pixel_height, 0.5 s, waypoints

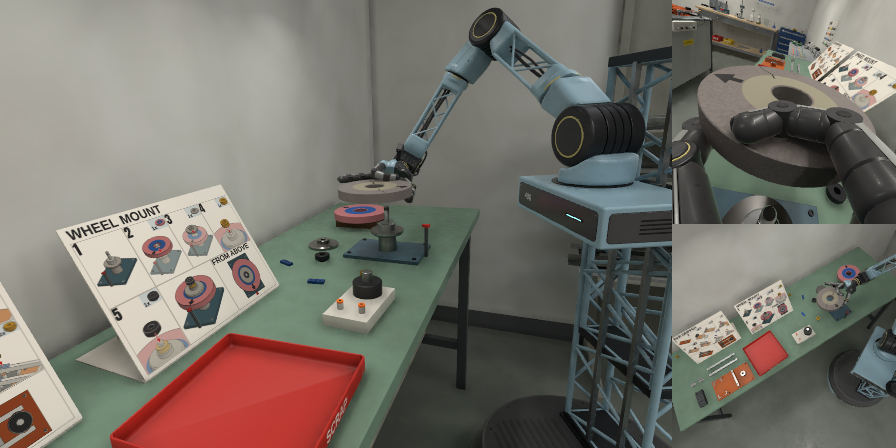R 114 233 1151, -40 13 -91, -91 -21 37, 152, tips 0 -83 177, 30 -24 121, 0 126 156, -30 88 177. Camera 439, -2 27 96, 100 6 0

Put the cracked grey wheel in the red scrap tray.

R365199207499500501500t500505501i500499498m500500500r500499500
